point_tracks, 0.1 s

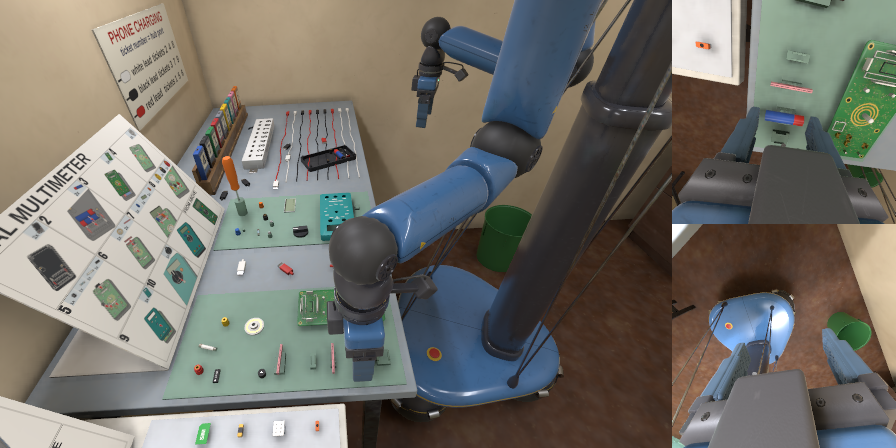R 271 -330 1001, 4 76 65, 36 -62 70, 94. L 38 198 507, 4 76 65, -4 -65 76, 61. Base. Camera 509, -4 -76 -65
0: (429.0, 74.2, 0.923)
1: (420.0, 123.0, 0.961)
2: (426.3, 108.6, 1.041)
10: (360.4, 304.6, 0.429)
11: (356.8, 327.3, 0.538)
12: (362.0, 376.7, 0.477)
base: (0.000, 0.000, 0.000)

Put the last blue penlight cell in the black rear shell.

10: (359.5, 304.5, 0.429)
11: (357.1, 331.8, 0.532)
12: (361.3, 371.2, 0.483)
